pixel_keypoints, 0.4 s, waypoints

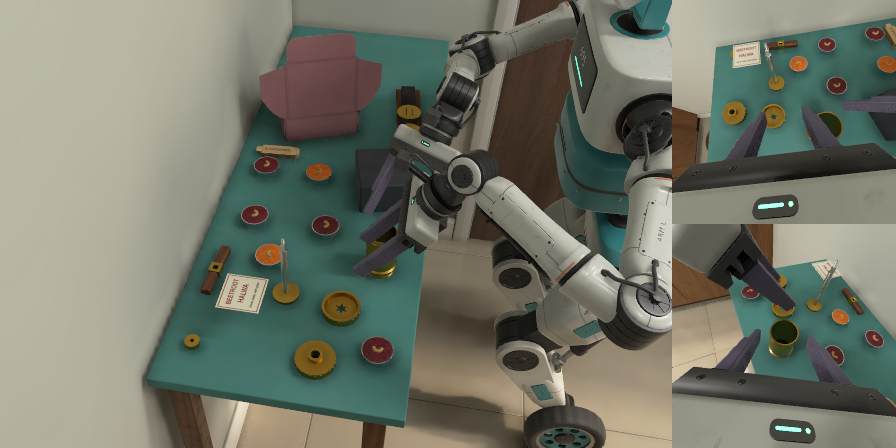R 101 -7 1281, -45 88 12, -78 -46 43, 86. L 51 49 1204, -59 49 64, 16 -71 69, 66. Base. Camera 1025, 1 -70 -72

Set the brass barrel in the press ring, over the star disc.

R576430503568536503523497503 L574490500
